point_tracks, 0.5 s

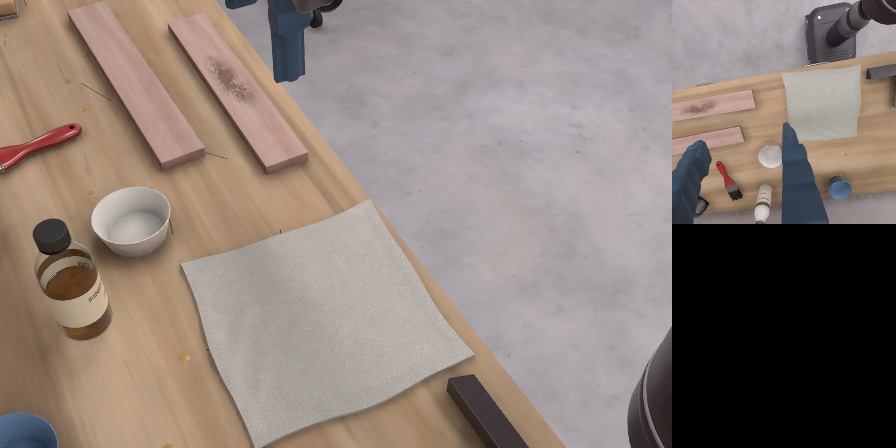R -55 -177 850, -1 67 74, 47 66 -59, 116. Camera 783, 1 -67 -74
0: (281.1, -32.7, 0.761)
1: (260.9, 34.5, 0.890)
2: (313.7, 99.3, 0.811)

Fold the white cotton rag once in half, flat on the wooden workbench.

0: (318.5, -15.3, 0.742)
1: (286.8, 57.7, 0.863)
2: (355.7, 111.8, 0.799)
